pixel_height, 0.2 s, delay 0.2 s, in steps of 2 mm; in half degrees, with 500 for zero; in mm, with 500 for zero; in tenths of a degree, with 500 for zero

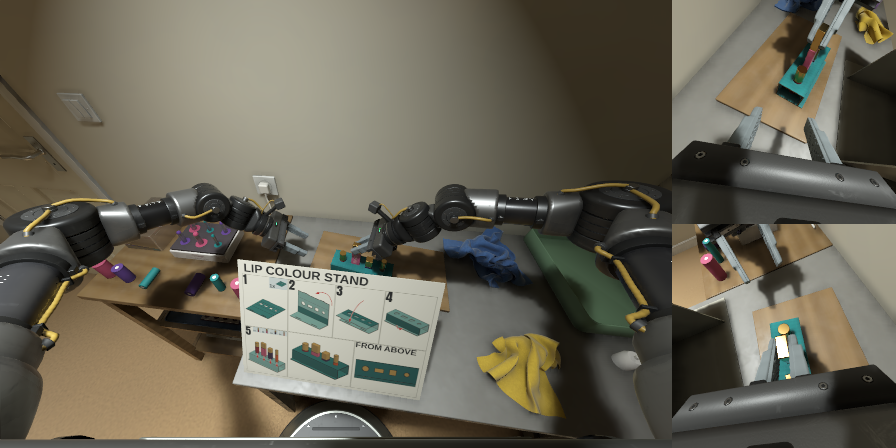R 61 531 418, -65 73 21, 31 0 95, 13. L -101 549 449, 77 64 2, 3 0 -100, 60. Base. Camera 1460, 0 72 70, 100 0 0

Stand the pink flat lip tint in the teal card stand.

R355253449501500500496 L302243456 B500500500
